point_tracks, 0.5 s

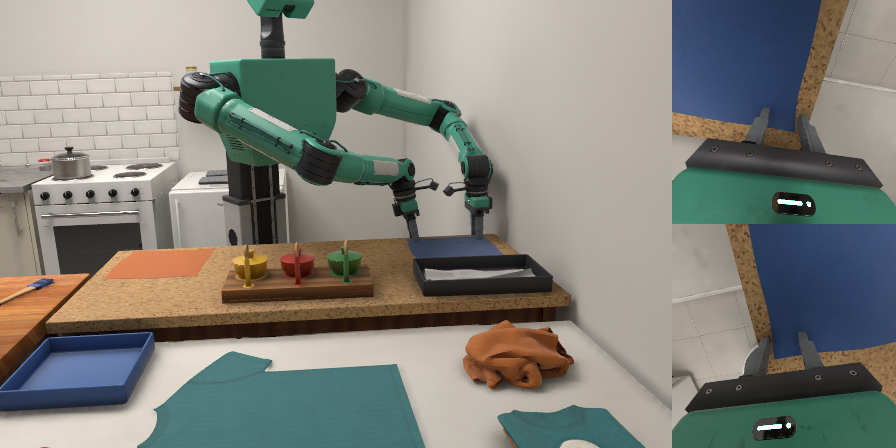R 241 38 1798, 24 94 23, 5 23 -97, 42. L 437 29 1809, 7 97 24, -5 -24 97, 42. Base. Camera 503, -3 -97 -25
0: (405.1, 198.1, 1.770)
1: (411.6, 232.8, 1.828)
2: (415.1, 237.8, 1.767)
10: (475.5, 194.4, 1.780)
11: (473.1, 229.8, 1.839)
12: (478.7, 234.9, 1.778)
base: (0.000, 0.000, 0.000)

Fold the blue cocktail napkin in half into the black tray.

0: (405.2, 199.1, 1.771)
1: (411.7, 233.7, 1.828)
2: (415.2, 238.7, 1.768)
10: (475.6, 195.9, 1.780)
11: (473.2, 231.3, 1.839)
12: (478.8, 236.4, 1.779)
